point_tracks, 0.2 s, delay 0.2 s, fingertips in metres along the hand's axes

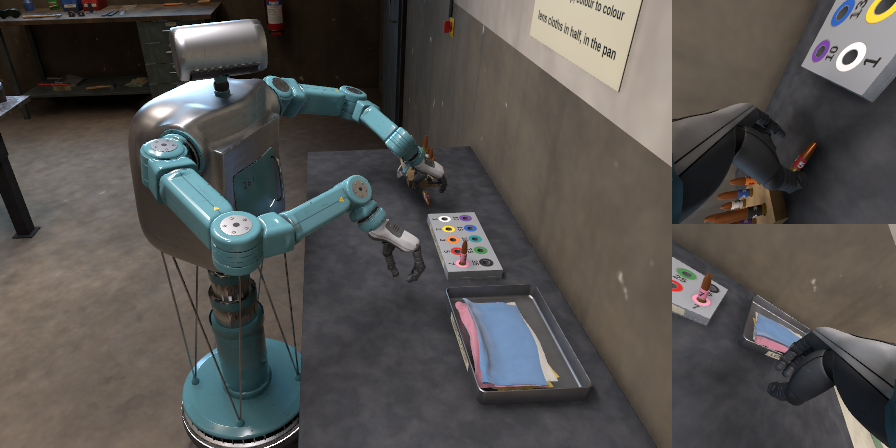R 152 110 1195, 9 86 50, 92 12 -38, 20, tips 15 29 124, 21 64 125, 4 64 125. L 294 -108 1682, 1 61 79, -100 3 -1, 42, tips 15 -9 124, 15 -89 125, 6 -43 74. Base. Camera 846, -3 -85 -52
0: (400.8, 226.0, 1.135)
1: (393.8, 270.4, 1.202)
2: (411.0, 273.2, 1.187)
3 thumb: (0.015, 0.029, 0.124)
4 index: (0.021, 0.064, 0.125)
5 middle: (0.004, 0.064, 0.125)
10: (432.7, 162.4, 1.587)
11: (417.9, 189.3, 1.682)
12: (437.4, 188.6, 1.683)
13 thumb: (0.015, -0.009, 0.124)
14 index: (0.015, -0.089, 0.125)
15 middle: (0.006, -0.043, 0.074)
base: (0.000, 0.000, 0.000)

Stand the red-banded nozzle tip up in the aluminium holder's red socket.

0: (400.8, 226.1, 1.135)
1: (393.8, 270.4, 1.202)
2: (411.1, 273.3, 1.187)
5 middle: (0.004, 0.064, 0.126)
10: (432.9, 163.5, 1.589)
11: (421.7, 189.7, 1.685)
12: (433.7, 189.4, 1.685)
13 thumb: (0.015, -0.023, 0.124)
14 index: (0.015, -0.069, 0.125)
15 middle: (0.006, -0.043, 0.075)
